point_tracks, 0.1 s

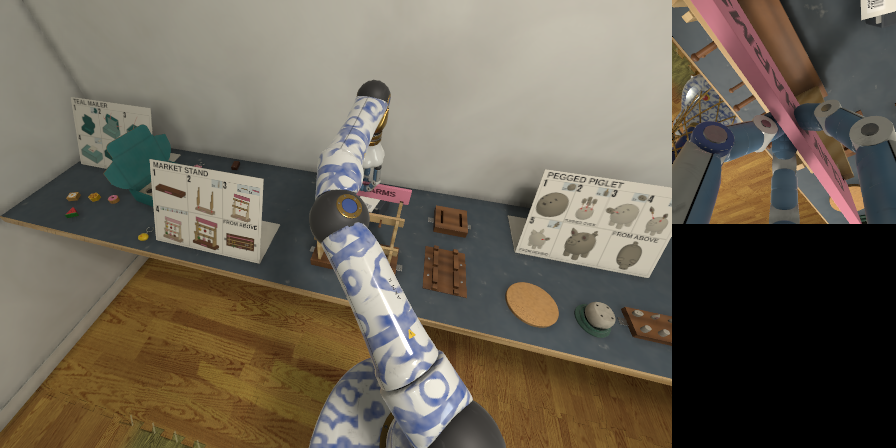R 79 -108 816, -1 66 75, 97 -18 18, 2, tips 0 -5 146, 14 8 146, -5 3 146. Base. Head 2 48. Camera 1606, 0 -67 -74
0: (366.8, 148.9, 0.726)
1: (359.1, 185.7, 0.814)
2: (366.4, 184.5, 0.818)
3: (0.000, -0.005, 0.146)
4: (0.014, 0.008, 0.146)
5: (-0.005, 0.003, 0.146)
base: (0.000, 0.000, 0.000)
head: (0.035, 0.839)

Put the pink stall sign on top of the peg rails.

0: (366.6, 150.6, 0.729)
1: (352.3, 188.2, 0.813)
2: (372.8, 184.8, 0.824)
3: (0.000, 0.025, 0.122)
4: (-0.024, -0.014, 0.112)
5: (0.029, -0.017, 0.110)
